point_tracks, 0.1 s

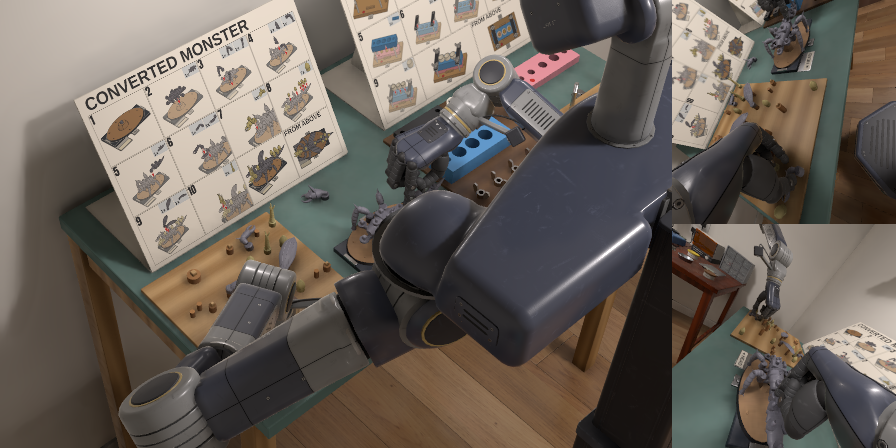R 115 -41 1788, -28 80 53, -80 11 -59, 0, tips 21 44 80, 18 45 124, 6 43 74, -10 40 67, -23 38 60. L -75 194 1618, -1 83 55, -3 55 -83, 8, tips 15 -30 124, 15 -62 125, 7 -43 74, -10 -40 66, -21 -39 59. Base. Camera 1345, 1 -68 -73
0: (430.4, 135.7, 1.724)
1: (410.9, 197.3, 1.794)
2: (401.5, 198.6, 1.782)
3: (0.021, 0.044, 0.080)
4: (0.018, 0.045, 0.124)
5: (0.006, 0.043, 0.074)
6: (-0.010, 0.040, 0.067)
7: (-0.023, 0.038, 0.060)
10: (283.1, 290.2, 1.551)
11: (283.4, 361.8, 1.606)
12: (284.7, 349.5, 1.629)
13: (0.015, -0.030, 0.124)
14: (0.015, -0.062, 0.125)
15: (0.007, -0.043, 0.074)
16: (-0.010, -0.040, 0.066)
17: (-0.021, -0.039, 0.059)
base: (0.000, 0.000, 0.000)

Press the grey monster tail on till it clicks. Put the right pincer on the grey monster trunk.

0: (428.3, 143.7, 1.735)
1: (410.1, 204.9, 1.805)
2: (400.7, 206.3, 1.793)
3: (0.021, 0.044, 0.081)
4: (0.016, 0.050, 0.125)
5: (0.007, 0.043, 0.074)
10: (282.6, 289.2, 1.553)
11: (283.0, 361.3, 1.607)
12: (284.4, 348.4, 1.631)
14: (0.014, -0.065, 0.126)
15: (0.006, -0.043, 0.074)
16: (-0.010, -0.040, 0.065)
